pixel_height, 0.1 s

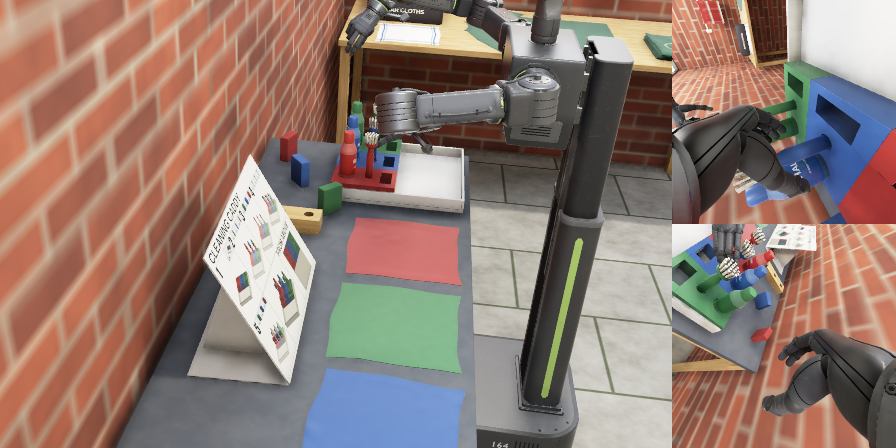R 88 724 2298, -38 91 19, -46 0 -89, 50, tips 12 8 104, 20 70 106, 6 71 105, -8 34 55, -18 32 50. L 150 886 1998, -79 61 11, -16 -4 -99, 66, tips 13 0 104, 17 -79 105, 3 -79 105, -10 -79 102, -23 -82 89. Base. Camera 996, 2 50 87, 100 -4 0

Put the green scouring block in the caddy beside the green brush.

R354048272500500500501t500499500i500500500m500501501r500500500l500500500 L375140110500500500501t500500500i500500500m500500500r500501500l500502501 B500500500
